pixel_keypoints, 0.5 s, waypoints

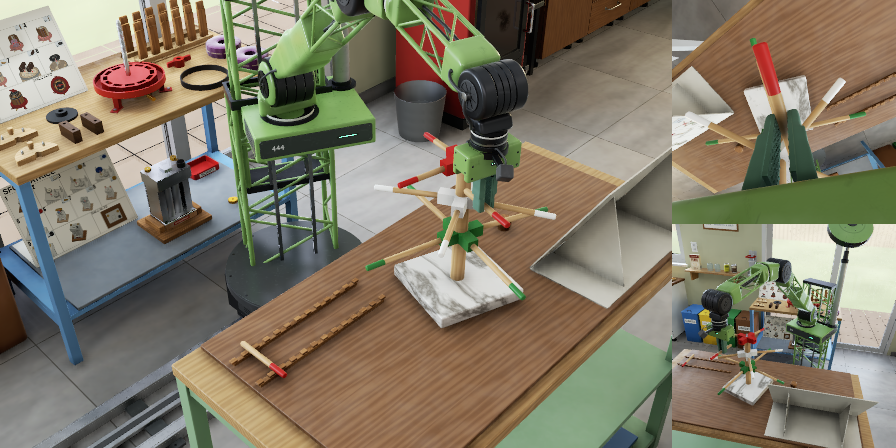R 268 -25 1484, 4 81 58, -89 29 -35, 11. Base. Camera 1972, -4 -81 -58

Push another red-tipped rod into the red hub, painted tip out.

R663368511664451509654456511
